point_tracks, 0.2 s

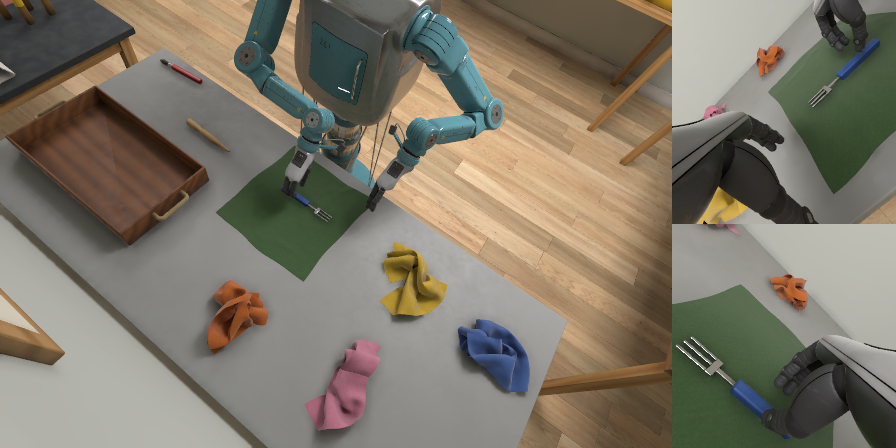R -117 -110 1115, -12 47 87, -58 68 -45, 30, tips 15 25 125, 21 69 126, 4 69 126. L 138 -93 1110, -10 44 89, 61 -68 40, 96, tips 15 12 123, 21 -106 124, 4 -106 125. Base. Camera 1792, 12 -47 -87
0: (297.8, 162.6, 1.010)
1: (301.7, 181.8, 1.126)
2: (291.6, 192.1, 1.104)
3: (0.015, 0.025, 0.125)
4: (0.021, 0.069, 0.126)
5: (0.004, 0.069, 0.126)
10: (389.2, 170.0, 1.003)
11: (390.6, 180.4, 1.134)
12: (369.3, 205.1, 1.087)
13: (0.015, 0.012, 0.123)
14: (0.021, -0.106, 0.124)
15: (0.004, -0.106, 0.125)
base: (0.000, 0.000, 0.000)

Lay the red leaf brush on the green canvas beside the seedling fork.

0: (295.6, 159.2, 1.009)
1: (300.8, 177.5, 1.127)
2: (288.5, 190.1, 1.100)
3: (0.015, 0.019, 0.125)
4: (0.021, 0.075, 0.126)
5: (0.004, 0.075, 0.126)
10: (389.2, 169.9, 1.003)
11: (390.6, 180.3, 1.134)
12: (369.3, 205.0, 1.087)
